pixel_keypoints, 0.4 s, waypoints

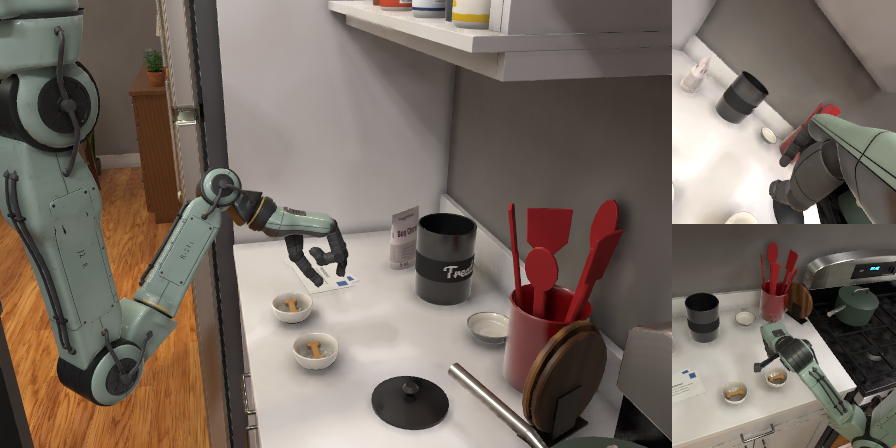R -14 93 1137, 35 89 30, 93 -37 3, 13, tips 20 33 149, 21 78 150, 8 52 90, -13 48 80. Camera 707, 0 -92 -39

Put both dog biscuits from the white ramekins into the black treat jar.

R459516511468609494487599498t500499500i500501500m500500501r500500500
